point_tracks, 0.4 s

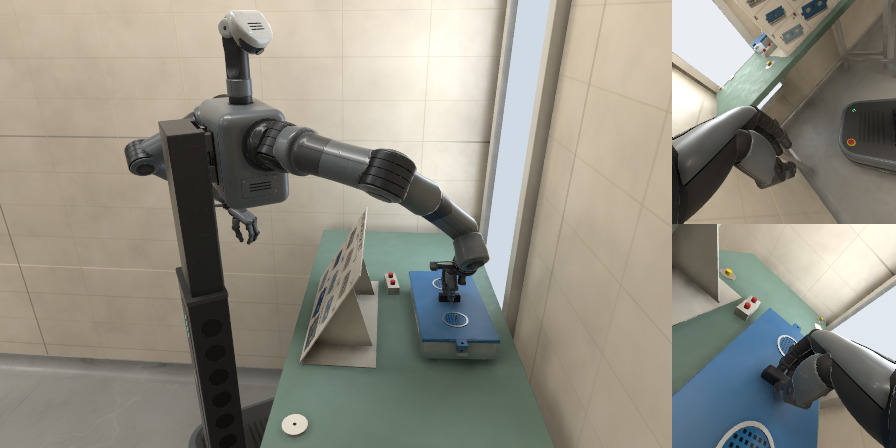R 318 197 1324, 2 90 43, 3 -43 90, 10, tips 16 34 123, 25 60 124, 6 60 125, -14 42 57. L -344 59 1806, 1 91 41, -94 -13 32, 19, tips 17 -29 123, 25 -65 124, 6 -64 124, -13 -40 67. Base. Camera 810, -1 -91 -40
0: (452.6, 256.2, 1.272)
1: (449.8, 296.7, 1.311)
2: (447.9, 290.7, 1.337)
3: (0.016, 0.034, 0.123)
4: (0.025, 0.060, 0.124)
5: (0.006, 0.060, 0.125)
6: (-0.014, 0.042, 0.057)
10: (241.7, 209.3, 1.757)
11: (240.1, 237.7, 1.812)
12: (249.1, 239.1, 1.800)
13: (0.017, -0.029, 0.123)
14: (0.025, -0.065, 0.124)
15: (0.006, -0.064, 0.124)
16: (-0.013, -0.040, 0.067)
base: (0.000, 0.000, 0.000)

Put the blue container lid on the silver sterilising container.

0: (452.5, 257.3, 1.274)
1: (449.5, 296.7, 1.316)
2: (448.2, 292.6, 1.334)
3: (0.022, 0.069, 0.105)
4: (0.023, 0.042, 0.116)
5: (0.006, 0.041, 0.115)
6: (-0.013, 0.042, 0.057)
10: (241.5, 209.3, 1.757)
11: (240.0, 237.7, 1.812)
12: (249.0, 239.1, 1.800)
16: (-0.013, -0.040, 0.066)
